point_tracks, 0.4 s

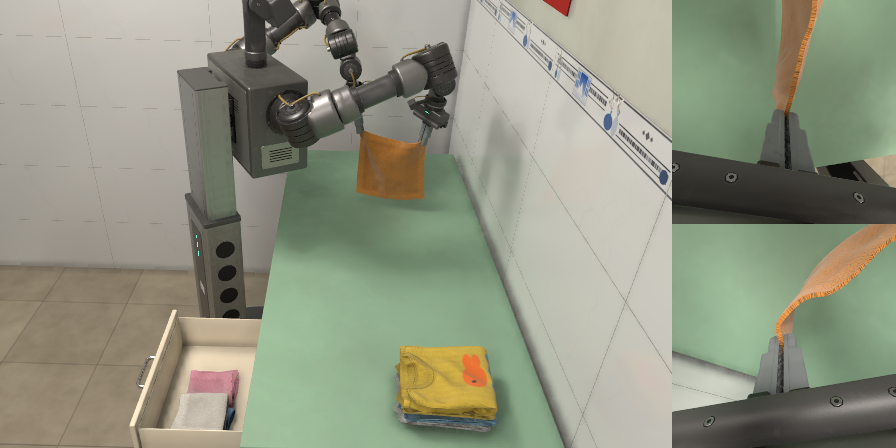R 283 -270 1899, -19 80 57, -60 -55 57, 3. L 81 -319 1965, 16 88 45, -37 48 -79, 2. Base. Camera 1838, 3 -85 -53
0: (432.5, 106.5, 1.830)
1: (424.3, 141.7, 1.892)
2: (419.5, 138.4, 1.905)
10: (353.8, 93.7, 1.911)
11: (357.9, 129.6, 1.956)
12: (360.2, 127.3, 1.974)
base: (0.000, 0.000, 0.000)

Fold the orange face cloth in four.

0: (432.5, 110.5, 1.829)
1: (423.8, 145.4, 1.892)
2: (419.5, 142.4, 1.904)
10: (352.4, 96.1, 1.909)
11: (356.6, 131.9, 1.955)
12: (358.7, 129.8, 1.971)
